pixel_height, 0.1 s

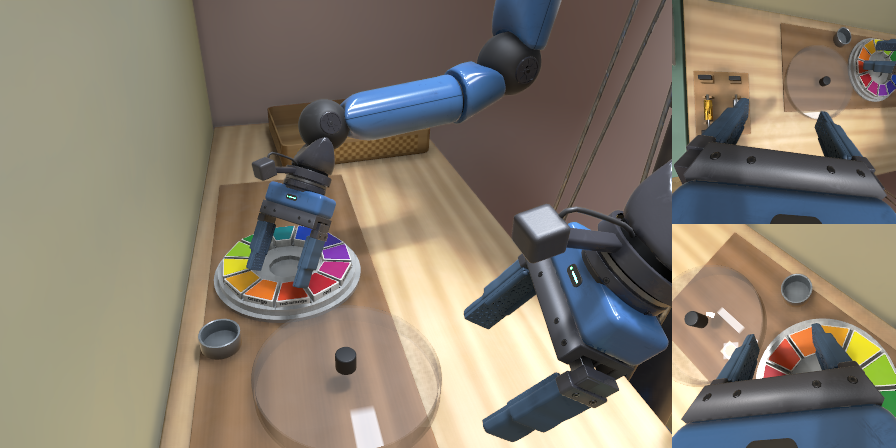R -96 440 592, -32 80 -51, -85 -1 53, 75. L 121 314 290, -52 84 17, 6 -16 99, 94. Base. Camera 528, -1 52 85, 100 3 0

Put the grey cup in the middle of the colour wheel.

R240292082497514502500 L494363213 B500500500
